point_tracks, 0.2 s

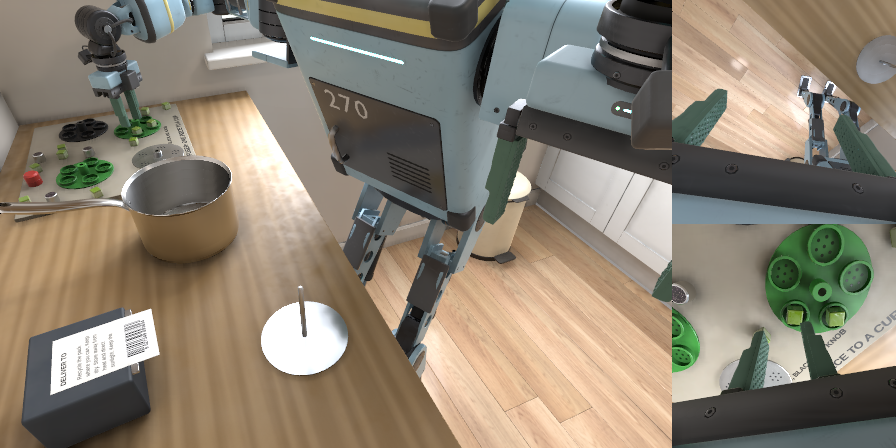R -498 -257 1008, 1 77 64, 24 -62 74, 34. L 174 11 303, 1 77 64, -74 -42 52, 110. Base. Camera 506, -1 -77 -64
0: (112.0, 66.7, 0.931)
1: (122.4, 121.7, 0.988)
2: (136.0, 112.0, 1.028)
10: (653.2, 72.6, 0.226)
11: (490.0, 202.3, 0.336)
12: (678.6, 282.1, 0.269)
base: (0.000, 0.000, 0.000)

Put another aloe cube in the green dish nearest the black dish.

0: (110.1, 69.0, 0.920)
1: (122.4, 124.6, 0.976)
2: (133.0, 114.5, 1.017)
10: (653.4, 72.4, 0.226)
11: (490.1, 202.2, 0.336)
12: (678.7, 282.0, 0.269)
